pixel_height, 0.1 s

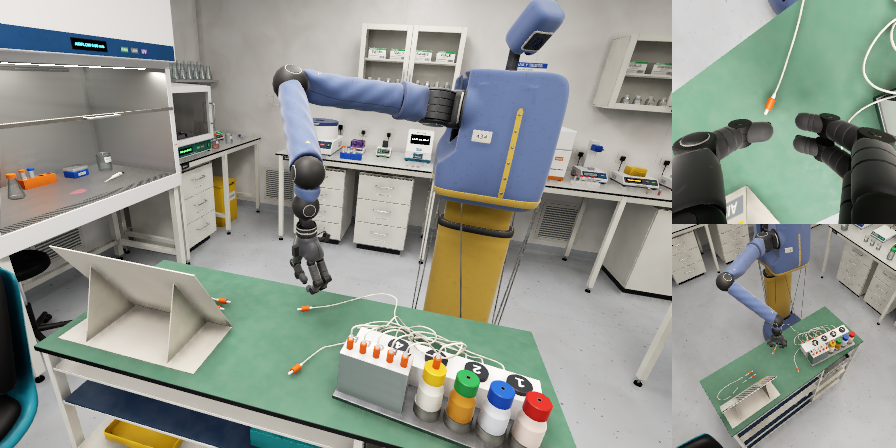R -45 602 946, 6 100 5, 65 0 -76, 24, tips 0 -24 158, 15 22 160, -15 22 160. Base. Camera 718, 2 38 92, 100 -6 0

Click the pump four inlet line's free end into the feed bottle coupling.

R300291082496522505500i500500500m500500500 B500500500
